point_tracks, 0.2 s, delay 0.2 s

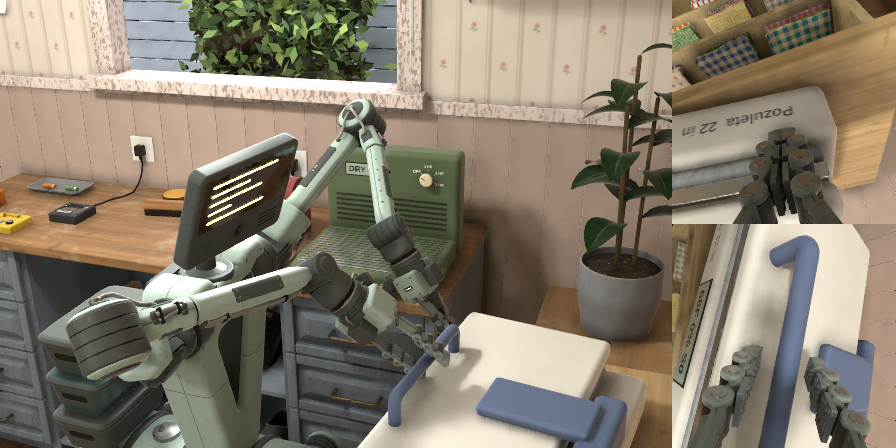R 147 219 1309, 74 59 32, 64 -47 -60, 42. L 226 222 1552, 53 85 4, 49 -34 80, 0. Camera 1684, -3 -93 -38
0: (372.3, 318.3, 1.271)
1: (413.0, 366.9, 1.328)
2: (440.3, 352.6, 1.291)
10: (421.0, 286.2, 1.547)
11: (455.9, 337.2, 1.560)
12: (451.9, 342.1, 1.545)

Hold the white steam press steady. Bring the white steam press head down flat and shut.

0: (370.6, 315.6, 1.266)
1: (410.8, 364.5, 1.325)
2: (438.4, 350.5, 1.288)
10: (422.1, 285.4, 1.546)
11: (457.1, 336.4, 1.559)
12: (453.1, 341.2, 1.543)
